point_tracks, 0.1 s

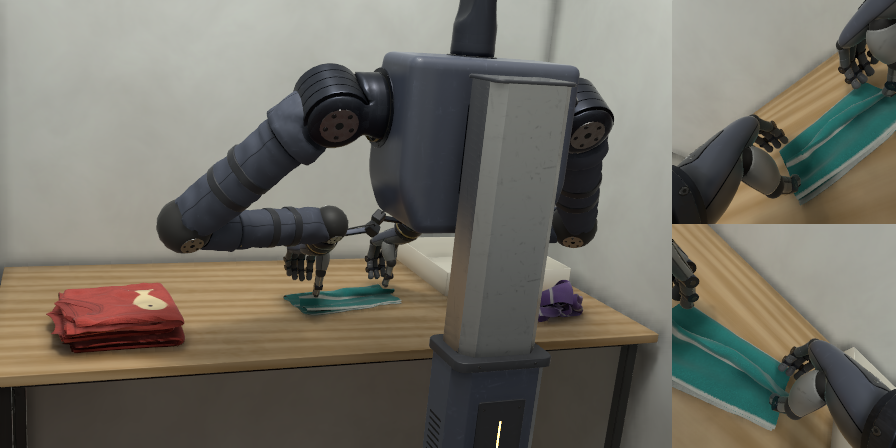R 100 122 1847, -12 96 26, -49 -28 82, 37, tips 15 21 124, 21 73 126, 4 73 125, -12 73 122, -28 76 110. L -53 127 1740, -11 89 44, 33 45 -83, 51, tips 15 -14 124, 21 -80 126, 4 -80 125, -12 -80 122, -27 -76 109. Base. Camera 610, 7 -97 -24
0: (385.8, 225.9, 1.816)
1: (385.1, 280.3, 1.823)
2: (372.0, 271.9, 1.870)
3: (0.015, 0.021, 0.124)
4: (0.021, 0.073, 0.126)
5: (0.004, 0.073, 0.125)
6: (-0.012, 0.073, 0.122)
7: (-0.028, 0.076, 0.110)
10: (315.7, 232.4, 1.687)
11: (315.5, 290.2, 1.711)
12: (305.5, 273.4, 1.770)
13: (0.015, -0.014, 0.124)
14: (0.021, -0.080, 0.126)
15: (0.004, -0.080, 0.125)
16: (-0.012, -0.080, 0.122)
17: (-0.027, -0.076, 0.109)
base: (0.000, 0.000, 0.000)

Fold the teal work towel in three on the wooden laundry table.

0: (386.5, 225.7, 1.816)
1: (385.5, 280.1, 1.824)
2: (372.3, 271.9, 1.869)
3: (0.014, 0.021, 0.124)
4: (0.021, 0.071, 0.126)
5: (0.004, 0.072, 0.125)
7: (-0.028, 0.075, 0.110)
10: (314.7, 232.0, 1.693)
11: (314.9, 289.6, 1.714)
12: (304.6, 274.2, 1.771)
13: (0.015, -0.016, 0.125)
14: (0.021, -0.078, 0.126)
15: (0.004, -0.078, 0.125)
16: (-0.012, -0.076, 0.122)
17: (-0.027, -0.077, 0.109)
